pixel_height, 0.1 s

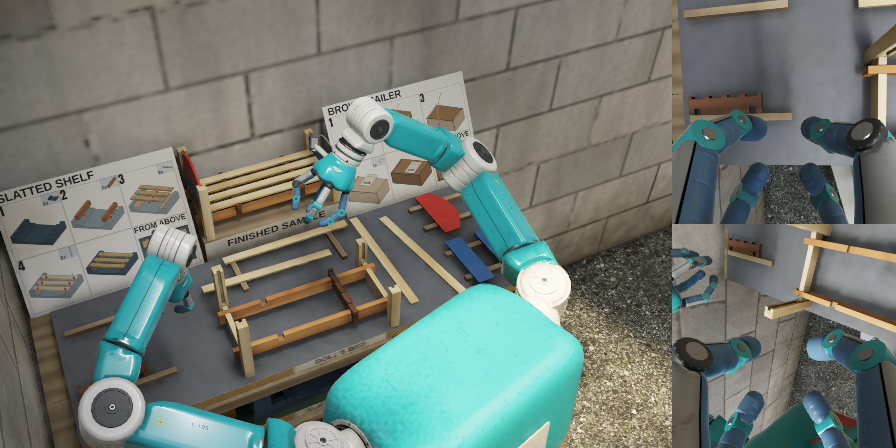R -65 926 1089, -54 79 -30, 84 48 -25, 45, tips 0 -30 123, 30 0 123, 0 29 123, -30 0 123. L -342 1045 971, -25 92 29, 42 -17 89, 36, tips 0 25 123, 25 0 123, 0 -24 123, -25 0 123. Base. Camera 1293, -1 66 75, 100 2 0

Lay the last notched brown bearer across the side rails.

R308212366500500500501t500499500i500500500m500501500r499500500 L165300247500500500501t500500500i500500500m500500500r500500500 B498498519
